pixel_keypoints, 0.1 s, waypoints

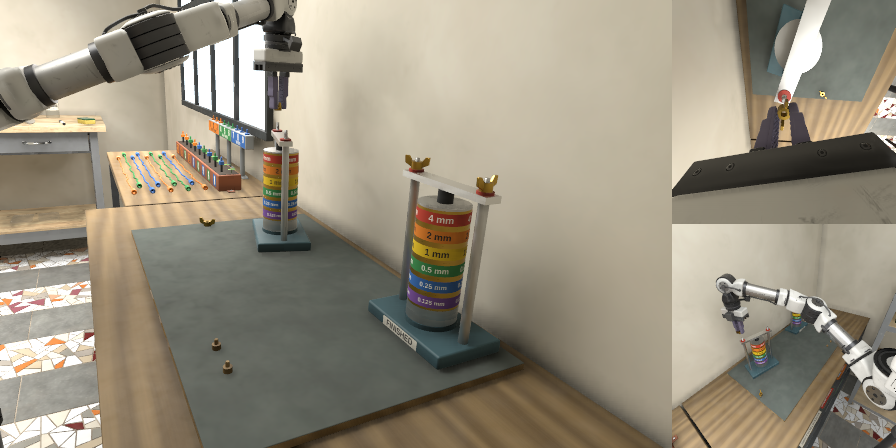R -138 -287 1132, -5 95 31, -71 18 -68, 16. Base. Camera 1264, 5 -95 -30

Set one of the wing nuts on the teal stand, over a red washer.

R442251504445330500439331509 B500500500
